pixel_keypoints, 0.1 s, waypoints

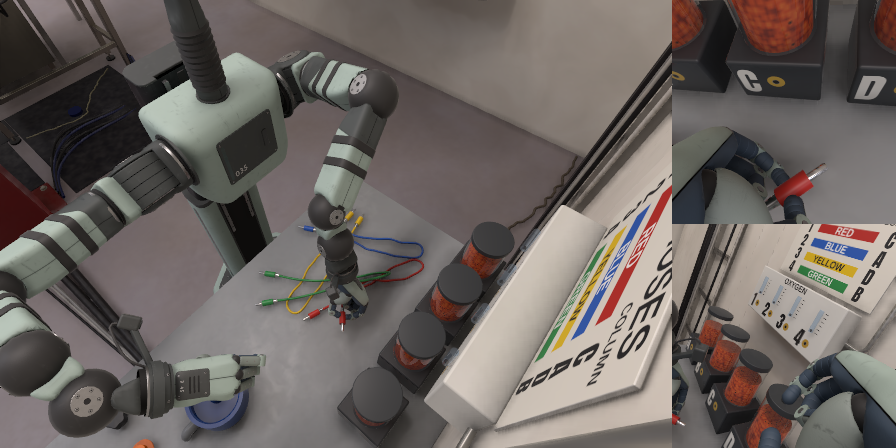R -131 199 563, 35 13 93, 93 -13 -33, 14, tips 14 21 90, 15 58 91, 6 37 62, -9 34 56. L 11 206 830, -43 78 45, -88 -27 -39, 3, tips 15 -27 90, 15 -48 91, 6 -38 53, -8 -36 47. Base. Camera 861, -3 -55 -83

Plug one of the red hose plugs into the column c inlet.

R355727499403699498419698501t501500500i500500500m500500500r500500501 L538569532513639501518638504t501493497i501507496m500501502r500500500 B501500500
